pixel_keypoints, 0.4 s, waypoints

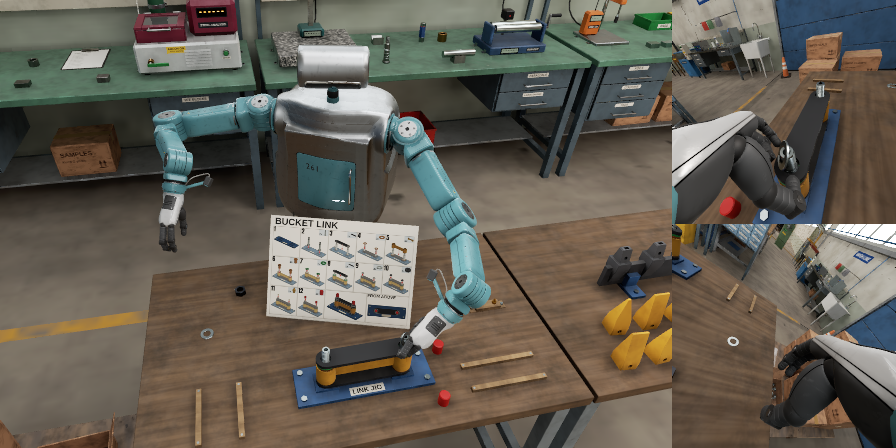R -455 45 1411, -2 79 61, -23 59 -77, 57, tips 15 11 124, 24 83 126, 7 83 125. L 172 299 1231, -39 50 77, 52 -57 63, 32, tips 16 -14 108, 15 -79 109, 6 -44 74. Base. Camera 1118, 2 -79 -62

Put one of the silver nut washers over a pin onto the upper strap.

R334471500347511498336534502t500500500i500500500m500501501 L590652485575659492562685493t500500501i500500500m500500500 B500500500
